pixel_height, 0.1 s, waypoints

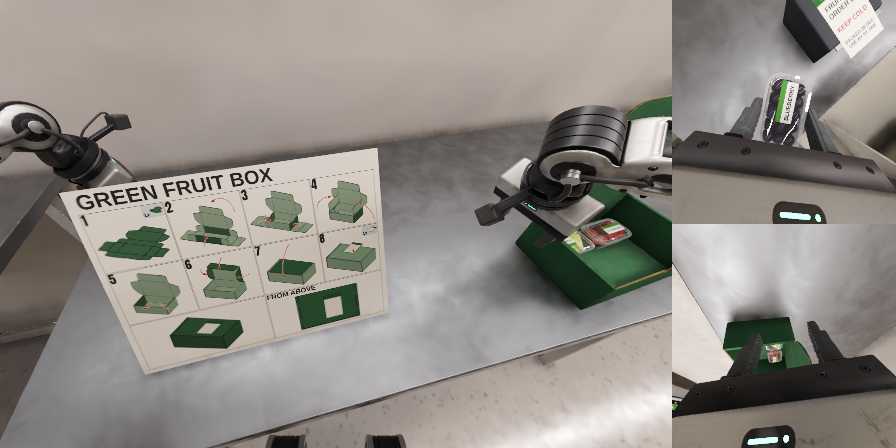R 320 333 296, 34 90 28, -52 -7 85, 64. L -355 361 382, 29 91 28, 76 -3 -65, 58. Base. Head 0 48. Camera 481, 0 74 67, 100 0 0

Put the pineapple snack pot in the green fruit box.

R493200148499494500500 L158201121500500500497 B499500500 E500498
